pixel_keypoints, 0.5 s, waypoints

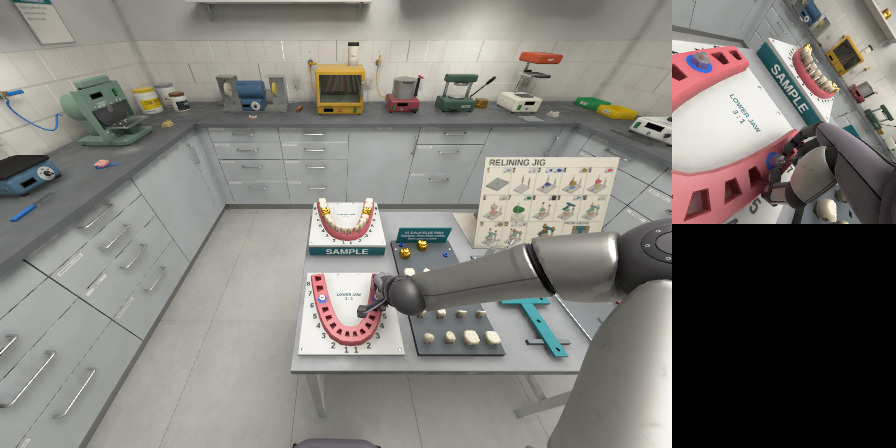R 113 199 602, 0 75 67, -9 -66 74, 15, tips 14 20 91, 14 59 92, 6 37 62, -9 34 56. Base. Camera 567, 0 -74 -67

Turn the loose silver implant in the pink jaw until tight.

R545568499547610518531606483i501500500m500500500r500500500 B500500500
